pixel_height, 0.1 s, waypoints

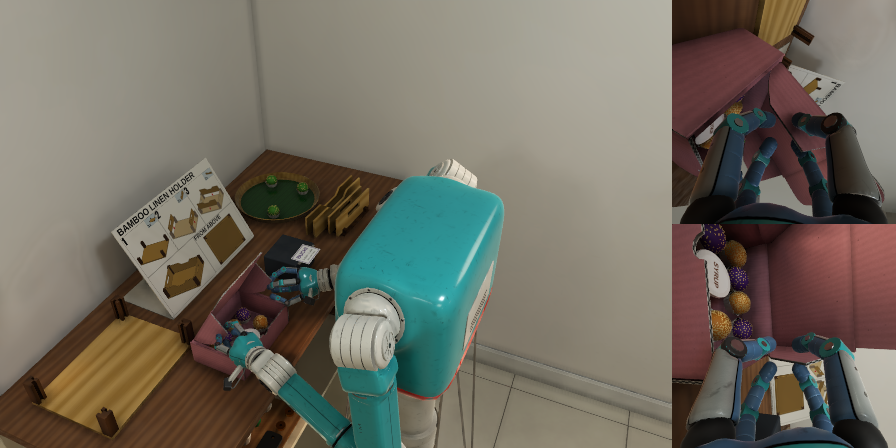R -185 1135 1231, -98 20 1, -11 -57 81, 29, tips 0 -20 123, 20 0 123, 0 22 124, -20 0 123. L -285 1133 1062, -64 21 74, -77 -26 -59, 27, tips 0 20 123, 21 0 123, 0 -20 123, -20 0 123. Base. Camera 1261, -1 60 80, 100 2 0

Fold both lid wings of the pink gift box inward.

R278288131500500500498t500500500i500500500m500498500r500500500 L227334128500500500499t500500500i499500500m500500500r500500500 B500500501
